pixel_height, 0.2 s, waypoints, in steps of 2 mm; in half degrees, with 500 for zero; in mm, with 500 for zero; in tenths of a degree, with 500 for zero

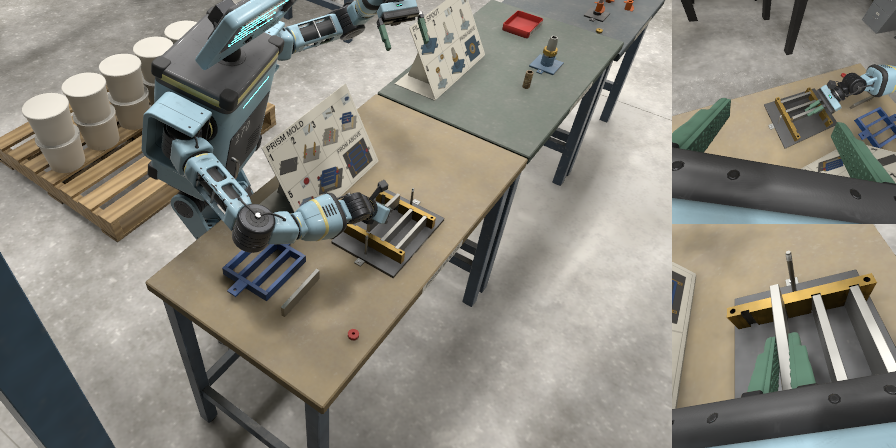R 161 1343 1340, 47 63 62, 80 0 -60, 12. L 218 947 1638, 27 57 -77, -94 0 -33, 110. Base. Camera 2278, 1 73 69, 100 -1 0

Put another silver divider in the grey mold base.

R383210464504500497488 L406041666
